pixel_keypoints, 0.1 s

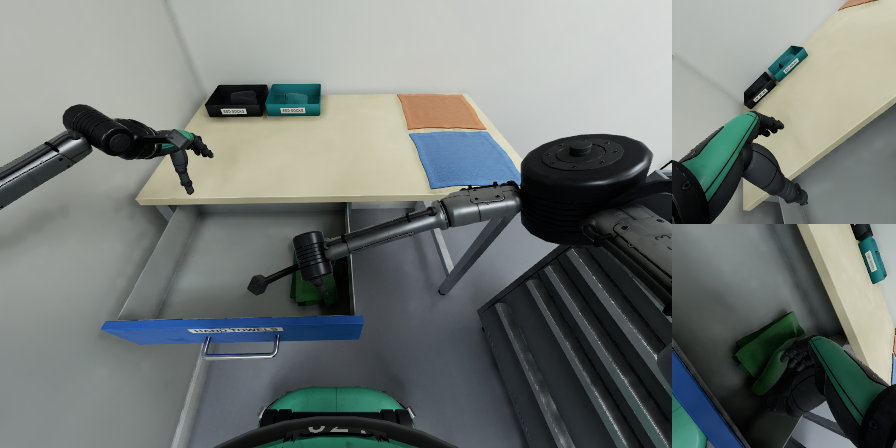R -40 134 581, 25 71 67, -36 -57 74, 57, tips 15 11 125, 21 83 126, 4 83 125, -12 84 122, -27 86 109. L -332 -130 586, 0 51 86, -9 86 -51, 96, tips 15 12 123, 21 -104 125, 4 -106 125, -12 -107 121, -28 -104 102. Base. Head 0 44. Camera 1297, 0 -63 -77

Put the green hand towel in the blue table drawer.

R465533498490598500474564503t500500500i500500500m500500500r500500500 L334356500t500500500i500498499m500500500r500499500l500500500 B500500500 E500500
